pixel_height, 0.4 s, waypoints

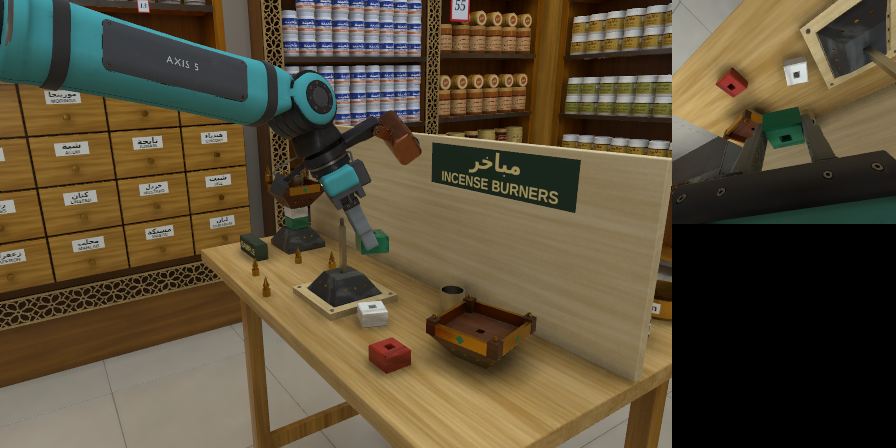R 40 230 740, 41 91 4, -16 2 99, 43. Camera 395, -1 27 96, 100 3 0

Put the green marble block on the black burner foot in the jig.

R334198195502457502490
